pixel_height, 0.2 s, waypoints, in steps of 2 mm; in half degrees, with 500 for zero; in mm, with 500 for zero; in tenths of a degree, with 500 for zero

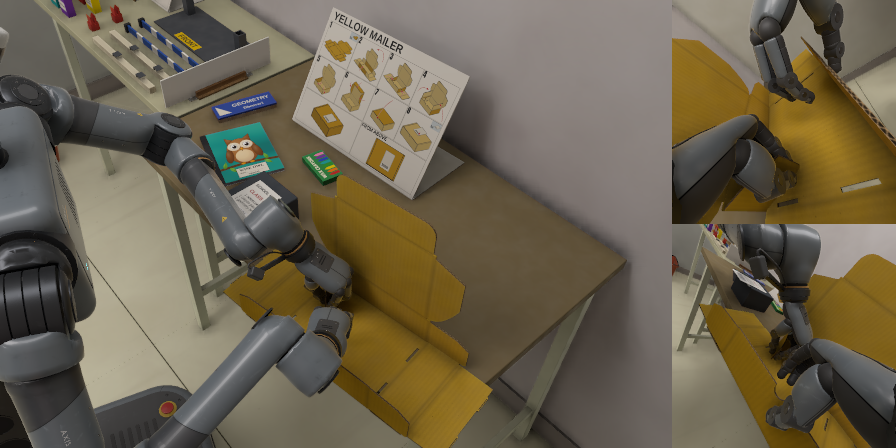R -20 955 624, 5 98 20, 21 -21 95, 42, tips 17 15 124, 26 73 125, 6 74 124, -15 74 121. L -9 992 749, 8 99 14, -91 1 41, 0, tips 17 -31 123, 23 -47 124, 6 -44 123, -14 -43 54. Base. Camera 1833, 0 72 69, 100 0 0

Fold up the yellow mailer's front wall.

R330344434496500500481t499510499i500500500m500500500r500500500 L330304416499500501501t501490497i499507497m500504498r500500502 B500500500
